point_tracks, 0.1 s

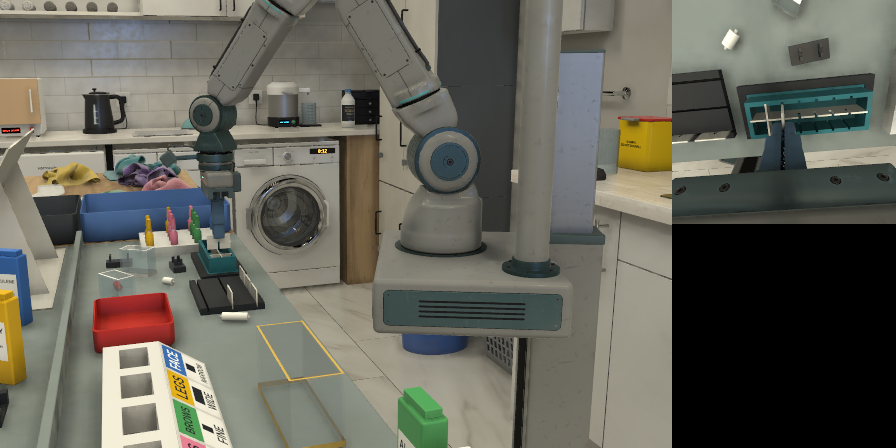R -225 15 1355, 1 98 21, -30 -20 93, 1. Base. Camera 381, -1 -98 -21
0: (214.7, 168.4, 1.330)
1: (218.2, 231.9, 1.345)
2: (216.7, 229.5, 1.365)
base: (0.000, 0.000, 0.000)

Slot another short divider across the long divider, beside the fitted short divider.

0: (214.8, 169.1, 1.329)
1: (218.3, 232.5, 1.345)
2: (216.8, 230.2, 1.364)
